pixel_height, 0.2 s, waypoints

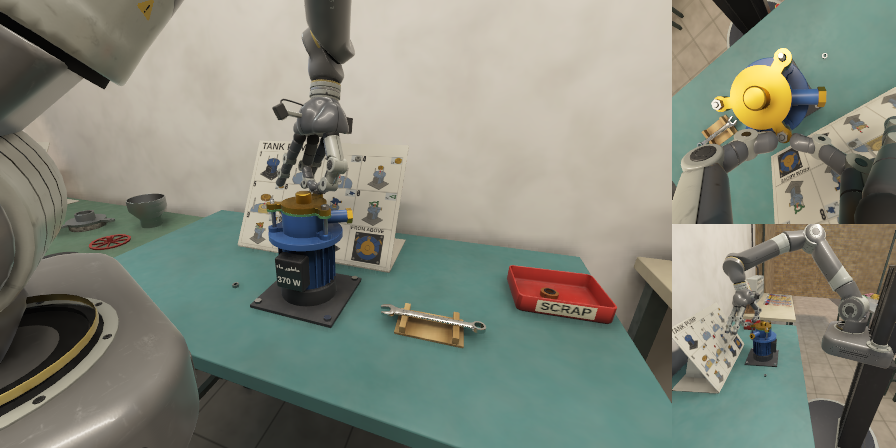R -39 171 625, -10 97 -24, -52 16 84, 14, tips 0 -20 158, 30 125 156, 0 17 160, -30 124 157. Camera 371, -1 36 93, 100 2 0

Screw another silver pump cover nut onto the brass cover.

R317190201500501500499t500501500i500500500m500500500r500500500
